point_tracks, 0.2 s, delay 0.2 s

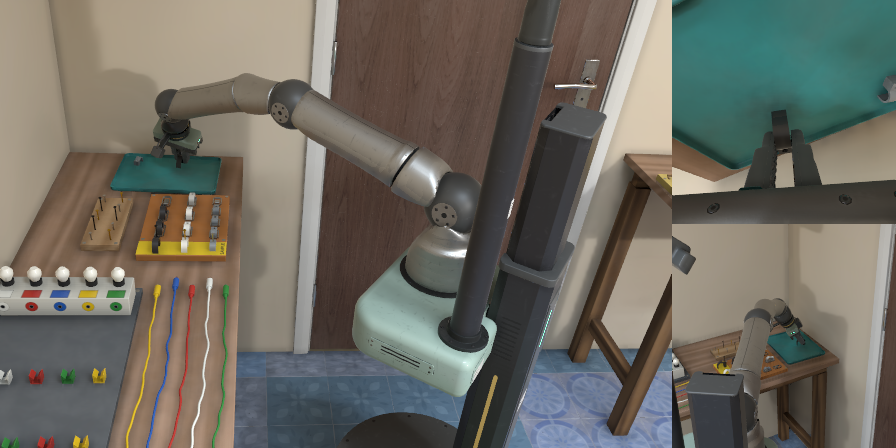R -404 -177 1756, -10 44 89, -94 -32 5, 13. Base. Camera 866, 8 -84 -53
0: (175.8, 129.8, 1.649)
1: (186.8, 157.6, 1.756)
2: (175.1, 153.6, 1.757)
base: (0.000, 0.000, 0.000)

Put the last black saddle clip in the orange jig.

0: (169.9, 142.7, 1.563)
1: (178.2, 170.4, 1.670)
2: (167.2, 168.0, 1.668)
